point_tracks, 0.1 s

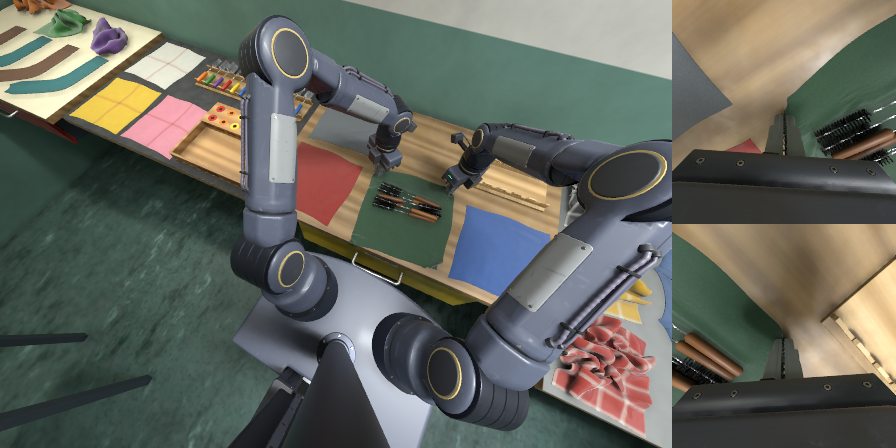R 366 -108 736, 0 40 92, 91 -39 17, 2. L 143 -177 766, 0 41 91, 48 80 -36, 2. Base. Head 30 66. Camera 1463, 0 -40 -92
0: (468.7, 165.9, 0.626)
1: (446.1, 190.6, 0.734)
2: (451.6, 188.2, 0.738)
10: (385.0, 144.3, 0.657)
11: (379.5, 172.5, 0.762)
12: (376.0, 167.8, 0.770)
base: (0.000, 0.000, 0.000)
head: (0.519, 1.154)

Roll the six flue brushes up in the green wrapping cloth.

0: (469.8, 164.5, 0.625)
1: (446.8, 189.5, 0.733)
2: (452.6, 187.0, 0.737)
10: (386.1, 141.8, 0.656)
11: (380.4, 170.2, 0.762)
12: (377.1, 165.9, 0.769)
